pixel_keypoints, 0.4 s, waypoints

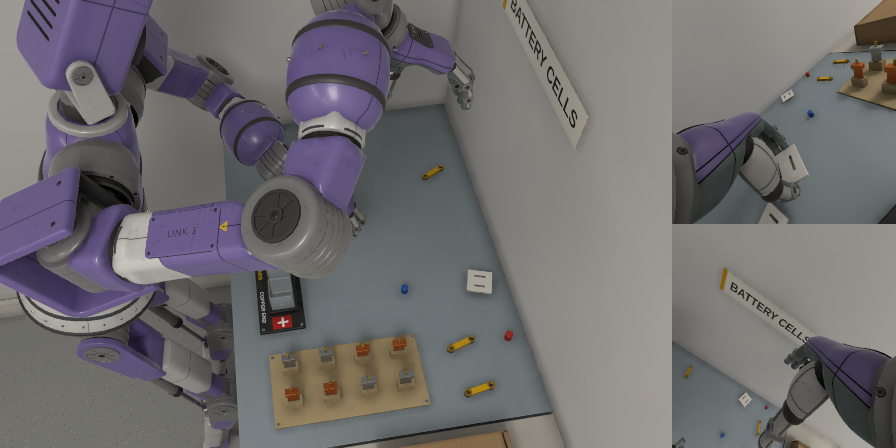R 123 -186 903, 4 58 82, 99 -14 5, 96, tips 15 -12 123, 21 106 124, 4 106 125, -13 107 122. L 3 15 1321, 5 58 81, -100 -2 7, 47, tips 15 -15 124, 23 -77 125, 7 -78 125, -10 -42 56. Base. Camera 1179, -4 -58 -82

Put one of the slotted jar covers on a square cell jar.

R589206500 L460501461452552462477549466t501484498i499508499m500508498r499499499
